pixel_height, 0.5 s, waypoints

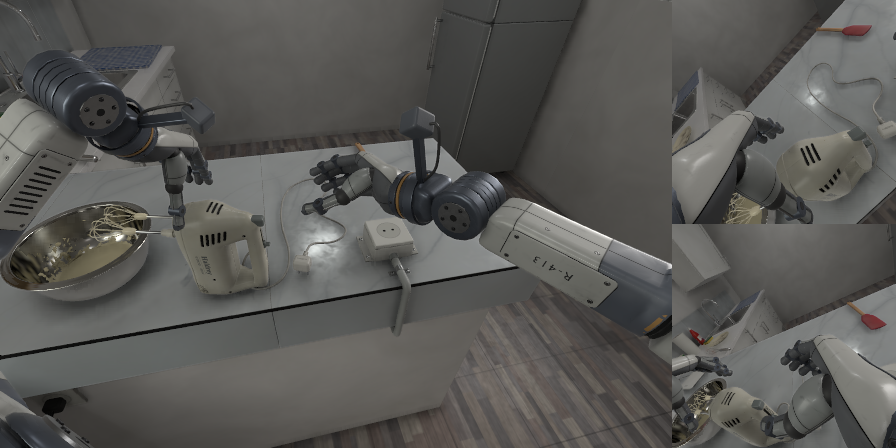R -31 273 403, -91 41 10, 10 -3 99, 71, tips 15 4 124, 21 89 125, 4 90 126, -13 89 122, -28 92 108. L -225 298 416, -1 100 1, -2 1 -100, 96, tips 15 11 123, 21 -104 125, 4 -105 125, -13 -105 122, -28 -103 103. Camera 507, 0 65 76, 100 0 0

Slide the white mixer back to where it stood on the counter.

R314189234500500500501t500500500i500500500m500501500r500500500l500500500 L204220162500501499500t500499501i500501500m500501500r500501500l500501500
